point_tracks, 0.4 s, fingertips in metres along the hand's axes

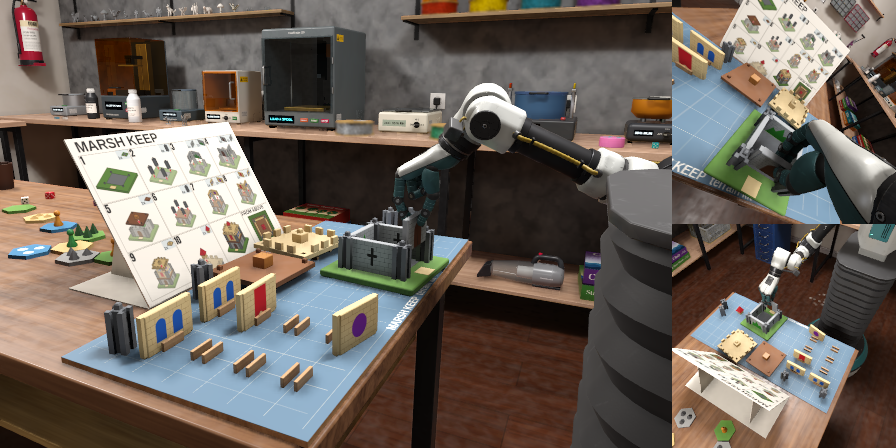R 141 -11 913, -2 96 28, -86 -16 49, 7, tips 14 36 124, 23 58 125, 6 57 125, -10 43 56, -22 42 51. Base. Camera 357, 0 -96 -27
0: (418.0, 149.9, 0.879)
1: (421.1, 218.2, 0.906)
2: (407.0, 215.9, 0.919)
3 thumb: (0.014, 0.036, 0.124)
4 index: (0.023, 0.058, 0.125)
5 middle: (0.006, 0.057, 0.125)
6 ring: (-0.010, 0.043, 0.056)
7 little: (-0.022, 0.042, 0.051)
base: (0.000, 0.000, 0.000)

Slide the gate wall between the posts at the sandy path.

0: (417.6, 173.2, 0.890)
1: (418.5, 239.7, 0.918)
2: (408.2, 237.8, 0.928)
3 thumb: (0.015, 0.049, 0.120)
4 index: (0.022, 0.052, 0.123)
5 middle: (0.005, 0.050, 0.121)
7 little: (-0.021, 0.042, 0.051)
